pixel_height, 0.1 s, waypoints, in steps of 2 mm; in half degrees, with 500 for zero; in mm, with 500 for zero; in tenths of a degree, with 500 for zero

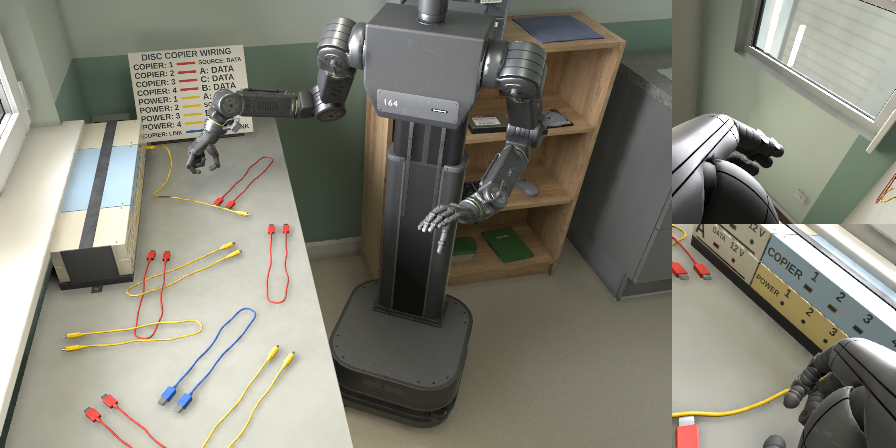R -356 908 1389, 9 98 -19, -90 -1 -44, 13, tips 14 21 91, 14 57 92, 5 36 62, -8 34 55, -18 33 50. L 220 847 1033, -54 49 -68, 50 84 21, 81, tips 13 10 103, 18 -89 104, 3 -90 105, -11 -90 102, -24 -88 86. Base. Camera 1783, 0 62 79, 100 -1 0

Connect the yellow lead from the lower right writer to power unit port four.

R208175436500486500501t500500500i500500500m500500500r500500500l500500499 L431238468500500500500 B500500500
